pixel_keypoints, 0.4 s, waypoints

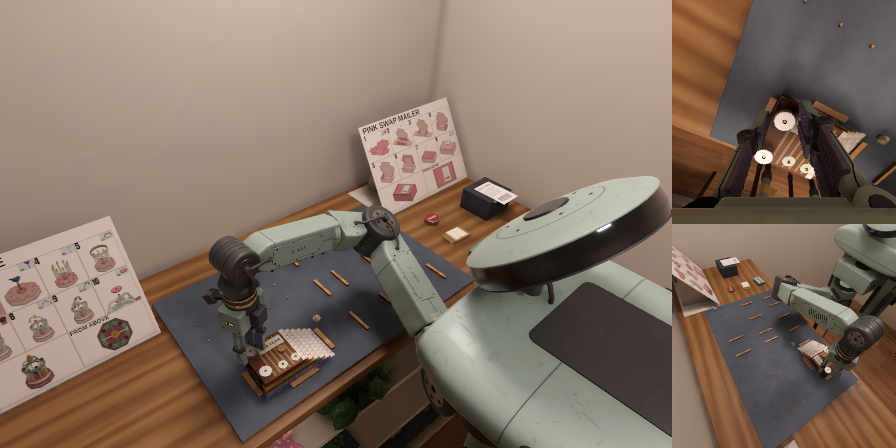R -183 261 952, -1 80 60, 41 -54 74, 36. Base. Camera 1685, 1 -80 -60

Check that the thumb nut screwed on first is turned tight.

R406625500410690514415678486 B500500500
